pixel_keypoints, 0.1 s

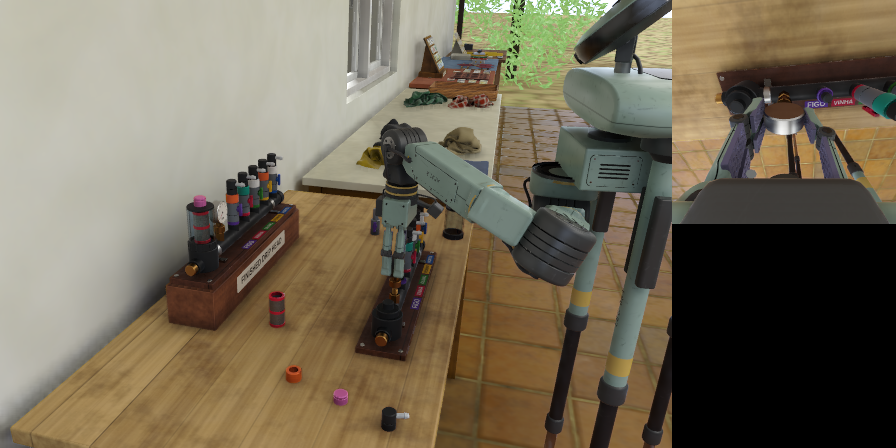R 125 79 1221, -2 93 36, 36 -33 87, 48. Base. Camera 1459, 2 -93 -36

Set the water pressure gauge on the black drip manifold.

R563480503555569507562553499 B500500500
